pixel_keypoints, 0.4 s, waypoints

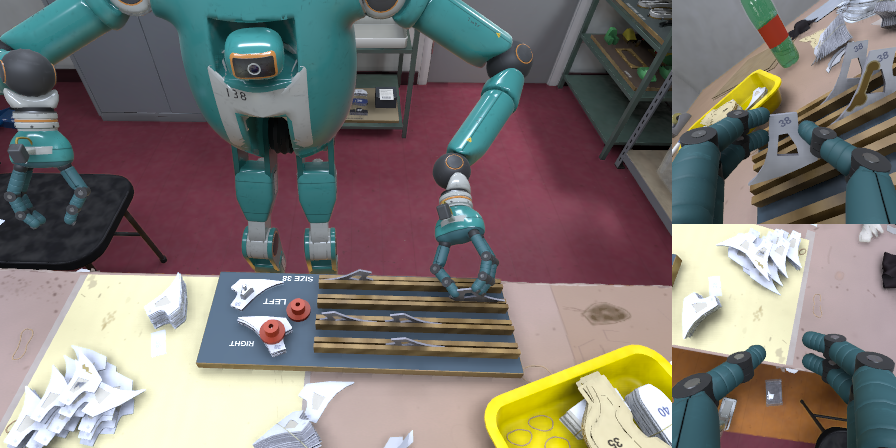R -489 -12 732, -1 96 27, -97 5 -22, 33, tips 0 -26 145, 12 25 146, -12 25 147. L 224 109 729, -1 90 -43, -79 25 55, 26, tips 0 22 145, 12 -21 147, -12 -21 147. Base. Camera 716, -1 -67 -74

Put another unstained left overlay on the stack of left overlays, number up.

R205383498237487500199489499t500500500i500500500m500500500 L620471412615577427639573427t500499500i500500500m500501500 B500500500
